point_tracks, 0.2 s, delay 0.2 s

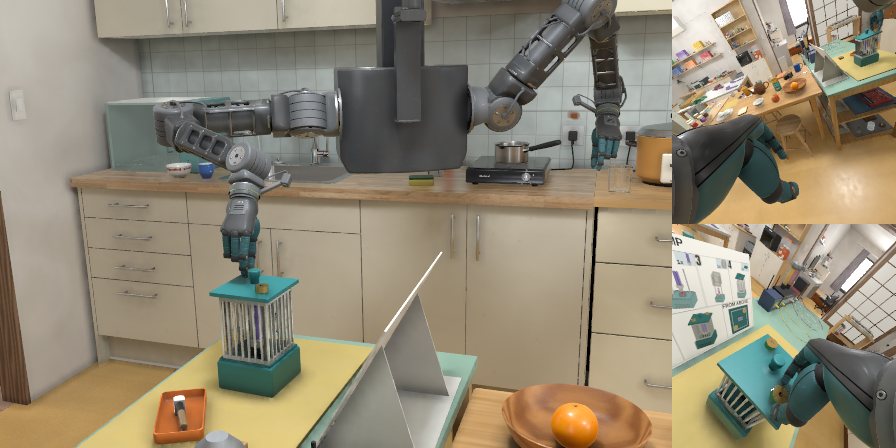R -178 87 1417, 4 97 24, -16 24 -96, 19, tips 15 23 124, 15 70 125, 6 43 74, -10 40 66. L 717 -165 1931, -14 96 24, 9 -23 97, 23, tips 15 -20 124, 15 -73 125, 7 -43 74, -10 -40 66. Base. Camera 644, -3 -97 -23
0: (242.5, 207.8, 1.388)
1: (249.2, 263.1, 1.435)
2: (243.8, 268.8, 1.398)
3: (0.015, 0.023, 0.124)
4: (0.015, 0.070, 0.125)
5: (0.006, 0.043, 0.074)
6: (-0.010, 0.040, 0.066)
10: (605.9, 119.7, 1.902)
11: (593.6, 162.0, 1.952)
12: (597.8, 164.3, 1.910)
13: (0.015, -0.020, 0.124)
14: (0.015, -0.073, 0.125)
15: (0.007, -0.043, 0.074)
16: (-0.010, -0.040, 0.066)
base: (0.000, 0.000, 0.000)

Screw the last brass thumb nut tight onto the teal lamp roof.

0: (242.6, 210.3, 1.389)
1: (248.7, 265.8, 1.434)
2: (244.1, 270.7, 1.403)
3: (0.015, 0.027, 0.124)
4: (0.014, 0.066, 0.125)
10: (605.9, 119.6, 1.902)
11: (593.6, 161.9, 1.952)
12: (597.9, 164.3, 1.910)
15: (0.007, -0.043, 0.073)
